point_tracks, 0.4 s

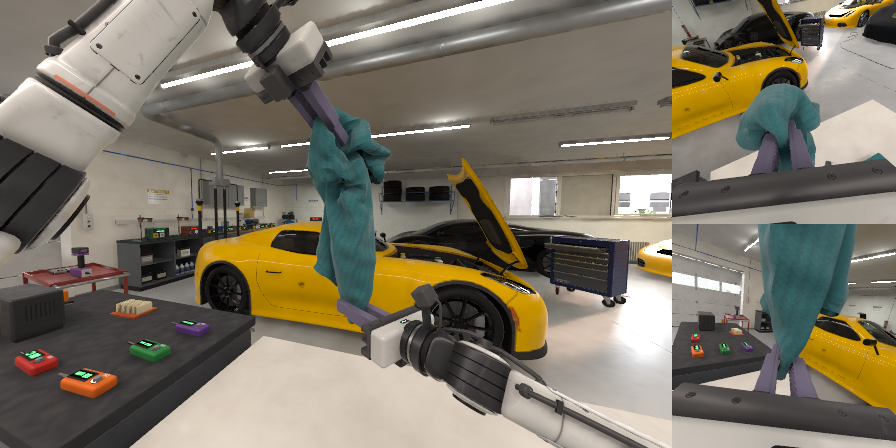R 23 175 486, -58 -4 82, 82 -3 58, 16. L 1 -164 431, 53 47 71, 79 3 -61, 15. Base. Head 23 3. Camera 580, 0 -100 -5
0: (388.5, 326.9, 0.388)
1: (339.1, 305.7, 0.475)
2: (352.2, 301.8, 0.496)
10: (294.4, 80.4, 0.346)
11: (342.8, 135.8, 0.420)
12: (328.5, 139.4, 0.441)
base: (0.000, 0.000, 0.000)
head: (0.400, 0.052)

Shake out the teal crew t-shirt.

0: (388.5, 327.0, 0.388)
1: (340.6, 305.3, 0.477)
2: (350.8, 302.3, 0.493)
10: (294.2, 80.1, 0.345)
11: (341.3, 135.9, 0.422)
12: (329.9, 138.8, 0.439)
head: (0.399, 0.053)
